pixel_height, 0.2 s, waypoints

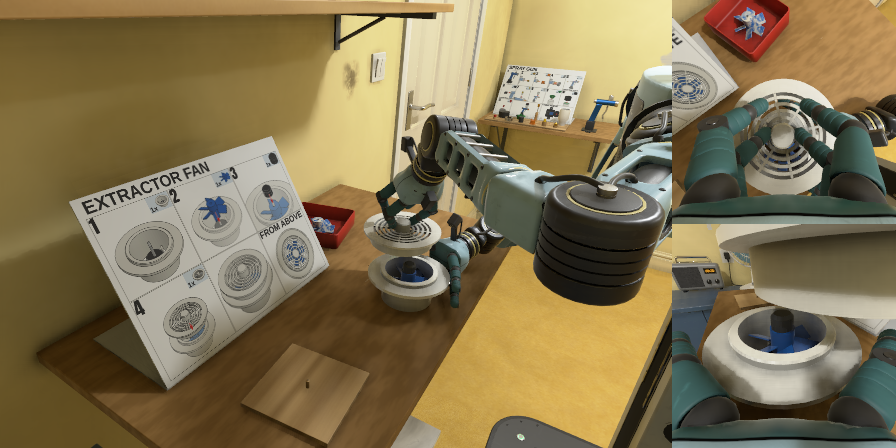R 163 476 735, -80 11 -58, -59 -1 81, 112, tips 18 -95 112, 19 95 113, -19 95 113, -19 -95 113. L 134 363 776, -18 82 54, 95 0 32, 31, tips 19 24 131, 19 -24 131, -19 -21 131, -19 19 130. Base. Camera 520, 1 45 89, 100 -2 0

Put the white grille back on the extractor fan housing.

R412274044500500500500t500500499i500500500m500501499r500500500 L408225147499500499499i500500500m500517493r500481492 B500500500
